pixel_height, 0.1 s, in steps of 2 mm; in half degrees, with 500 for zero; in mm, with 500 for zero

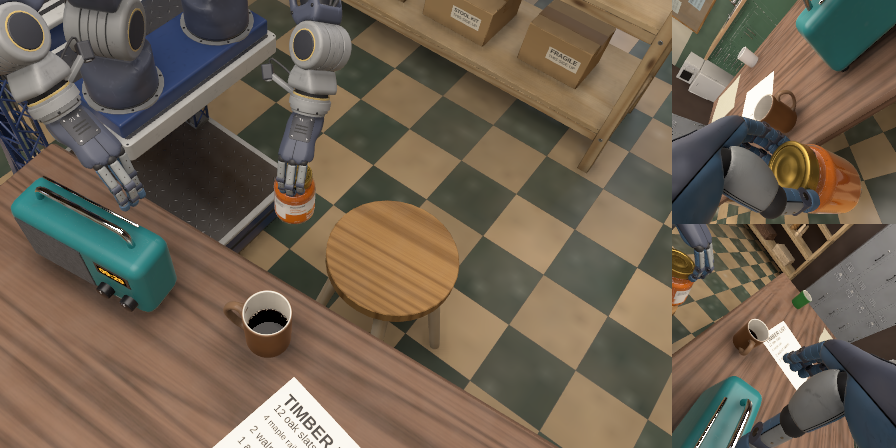R -267 724 550, 0 100 0, 79 0 -62, 81, tips 13 -10 103, 18 89 104, 3 90 105, -11 90 102. L -19 851 667, 0 100 0, 25 0 97, 52, tips 12 -8 105, 18 -72 105, 3 -74 105, -11 -69 102. Camera 1761, 5 83 55, 100 -6 0

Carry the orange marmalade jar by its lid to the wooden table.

R112175519 L268186460500511500485t503455484i499526495m501516497r501508499
